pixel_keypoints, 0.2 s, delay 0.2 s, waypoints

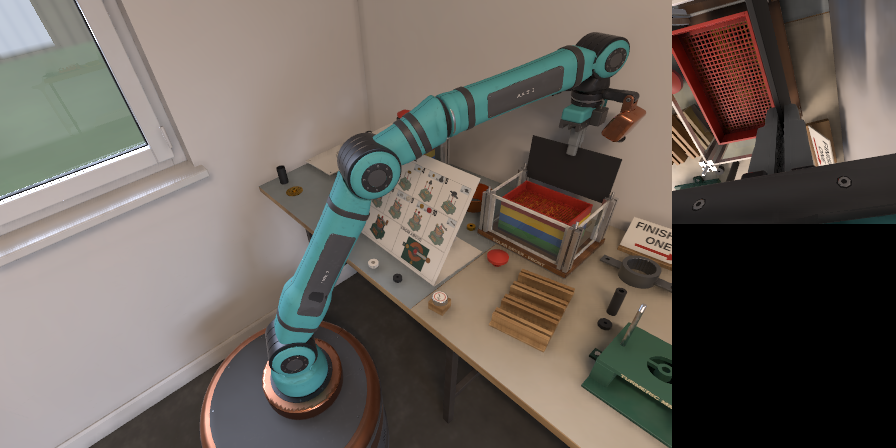R 601 -189 930, 15 78 61, 80 -46 39, 4. Base. Camera 754, -15 -78 -60

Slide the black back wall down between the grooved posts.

R741350537727418533733412535 B500500500
